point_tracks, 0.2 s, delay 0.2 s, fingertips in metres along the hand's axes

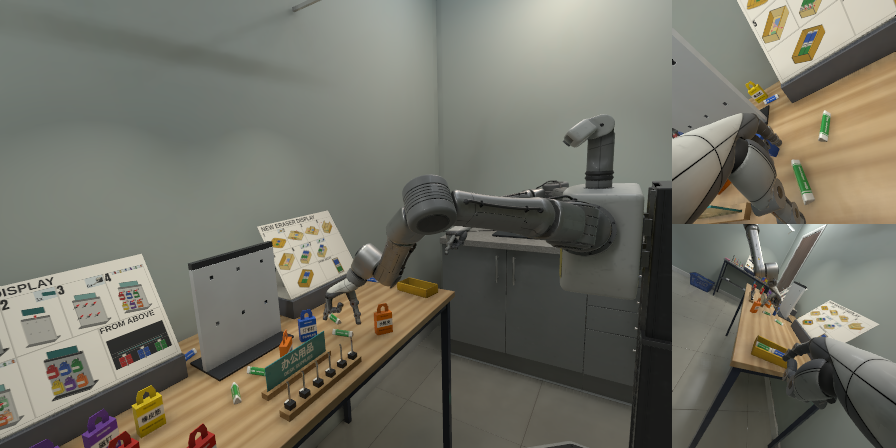R 537 133 1585, -13 99 0, -89 -12 -43, 0, tips 27 85 102, 31 119 131, 5 43 70, -10 41 64. L 19 303 1137, 7 98 17, 93 -1 -36, 68, tips 9 6 134, 16 -109 135, 7 -47 80, -11 -44 71. Base. Camera 553, -7 -98 -17
0: (458.1, 226.1, 1.584)
1: (456.3, 252.8, 1.589)
2: (452.9, 252.4, 1.580)
3 thumb: (0.027, 0.085, 0.102)
4 index: (0.031, 0.119, 0.131)
5 middle: (0.005, 0.043, 0.070)
6 ring: (-0.010, 0.041, 0.064)
10: (338.2, 281.3, 1.117)
11: (353.8, 318.1, 1.121)
12: (328.1, 315.7, 1.153)
13 thumb: (0.009, 0.006, 0.134)
14 index: (0.016, -0.109, 0.135)
15 middle: (0.007, -0.047, 0.080)
16 ring: (-0.011, -0.044, 0.071)
base: (0.000, 0.000, 0.000)

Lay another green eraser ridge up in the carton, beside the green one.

0: (458.0, 226.3, 1.586)
1: (456.2, 253.0, 1.590)
2: (452.9, 252.6, 1.581)
3 thumb: (0.027, 0.085, 0.103)
4 index: (0.031, 0.118, 0.131)
5 middle: (0.006, 0.043, 0.070)
6 ring: (-0.010, 0.041, 0.063)
10: (338.5, 284.3, 1.119)
11: (353.4, 320.9, 1.124)
12: (329.0, 318.6, 1.154)
13 thumb: (0.009, 0.002, 0.134)
14 index: (0.016, -0.104, 0.135)
